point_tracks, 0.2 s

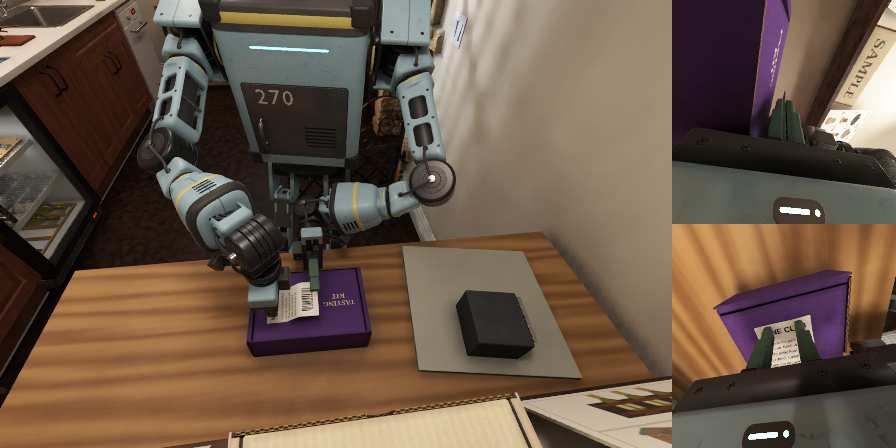R -134 167 632, -2 66 75, -9 -75 66, 30. L -46 136 648, 11 79 -61, 4 -62 -79, 0. Base. Camera 1495, 2 -67 -74
0: (262.6, 271.3, 0.542)
1: (271.0, 313.4, 0.615)
2: (272.2, 291.5, 0.648)
10: (310.7, 240.1, 0.721)
11: (313.8, 283.6, 0.640)
12: (313.9, 287.8, 0.656)
base: (0.000, 0.000, 0.000)

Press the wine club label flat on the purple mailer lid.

0: (262.8, 273.2, 0.547)
1: (271.0, 314.8, 0.621)
2: (272.2, 293.0, 0.654)
10: (310.8, 240.1, 0.721)
11: (313.9, 283.5, 0.640)
12: (314.0, 287.7, 0.656)
